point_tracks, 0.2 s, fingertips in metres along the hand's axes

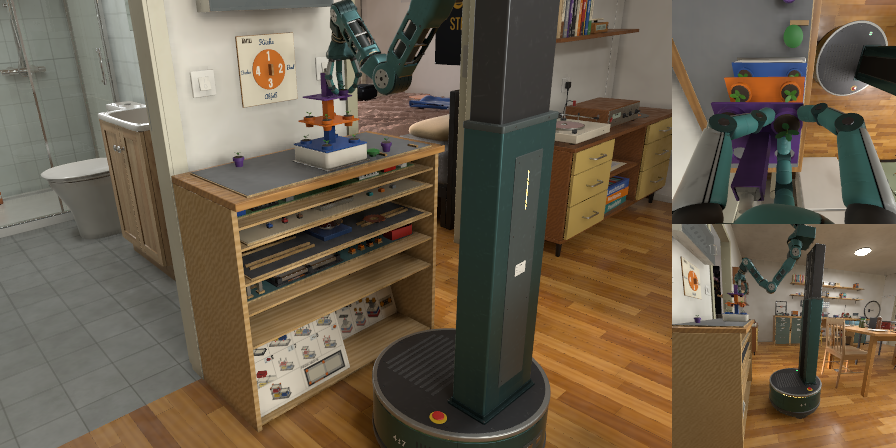R 21 -439 1768, 5 93 36, 17 34 -92, 33, tips 0 -21 152, 23 13 152, -23 13 152. Base. Camera 1307, -4 -93 -37
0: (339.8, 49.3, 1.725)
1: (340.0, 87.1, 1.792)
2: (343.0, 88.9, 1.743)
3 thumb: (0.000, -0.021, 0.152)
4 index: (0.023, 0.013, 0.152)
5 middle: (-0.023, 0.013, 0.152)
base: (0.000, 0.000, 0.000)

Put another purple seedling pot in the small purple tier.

0: (339.8, 50.0, 1.726)
1: (340.4, 87.9, 1.786)
2: (342.6, 89.3, 1.751)
3 thumb: (0.000, -0.014, 0.149)
4 index: (0.013, 0.008, 0.147)
5 middle: (-0.011, 0.008, 0.147)
